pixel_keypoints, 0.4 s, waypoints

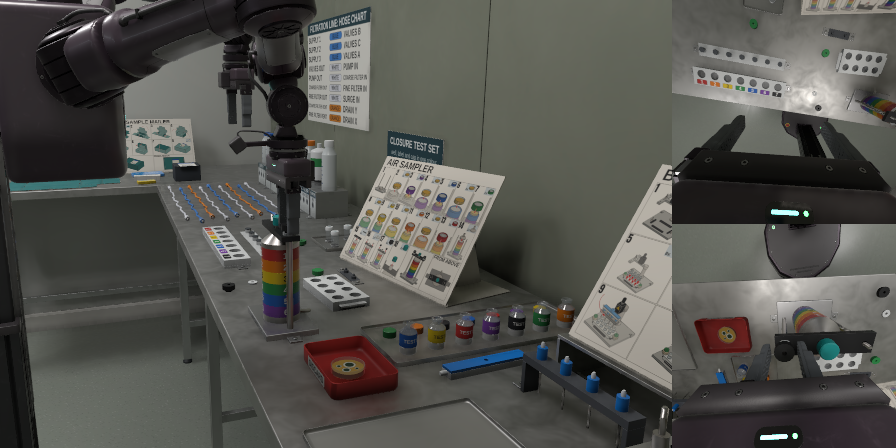R -84 1 1065, 0 97 23, -39 -21 90, 37. L -233 -249 1442, -1 97 23, 43 21 -88, 110. Base. Camera 454, 1 -97 -23

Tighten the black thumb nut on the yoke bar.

R451399500467501516438497486 L402268500411347500396342500 B500500500
